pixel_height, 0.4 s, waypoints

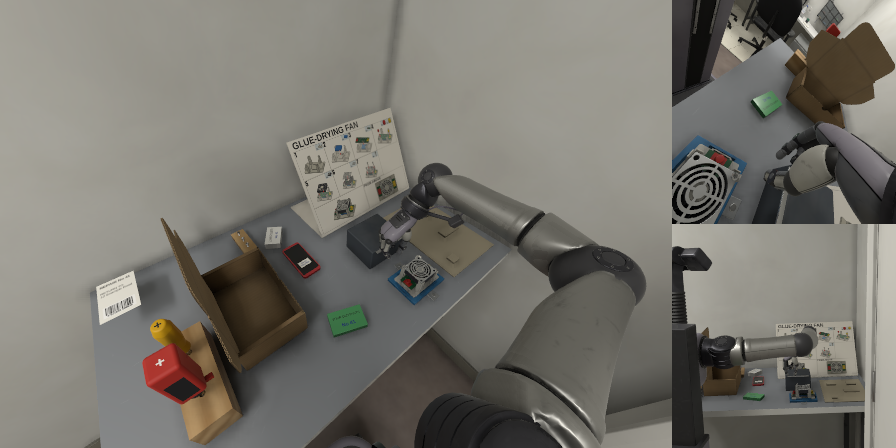R 144 492 403, 10 100 -1, -92 9 -39, 9, tips 12 24 105, 13 54 105, 5 37 62, -8 34 55. Base. Head -27 44. Camera 593, 0 70 72, 100 0 0

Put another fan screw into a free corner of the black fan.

R346231147501544504501t500501500i500500500m500500499r500500500 B500500500
